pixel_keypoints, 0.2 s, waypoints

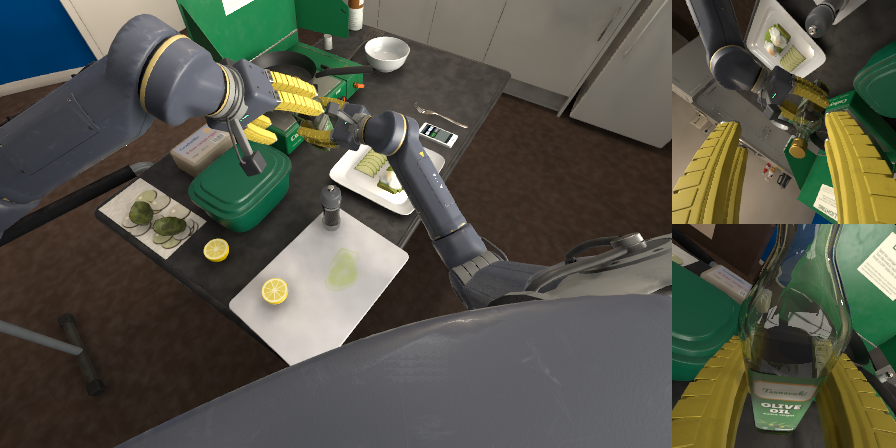R -64 -261 809, -79 -31 53, 40 -92 6, 59. L -77 -182 551, 44 -10 89, -83 34 45, 79. Camera 732, 0 -55 -84

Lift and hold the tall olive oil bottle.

R514358495471367499480326488 L411318518434355513478327524
